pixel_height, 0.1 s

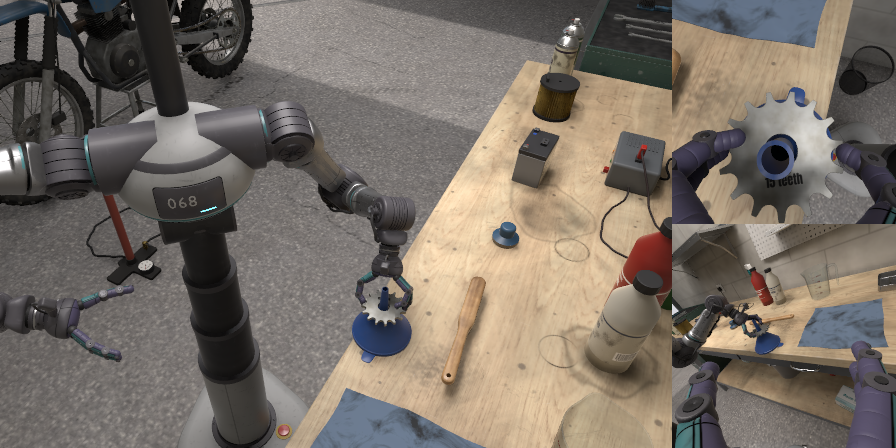R -306 619 482, 97 21 8, 1 29 -96, 83, tips 0 -50 96, 8 49 97, -8 49 97. L 83 785 647, -11 82 -56, -96 6 28, 60, tips 0 38 88, 8 -27 85, -8 -40 90. Camera 866, 0 67 74, 100 0 0

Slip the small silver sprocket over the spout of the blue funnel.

L382305082500500500485t500494498i500500500m500507498
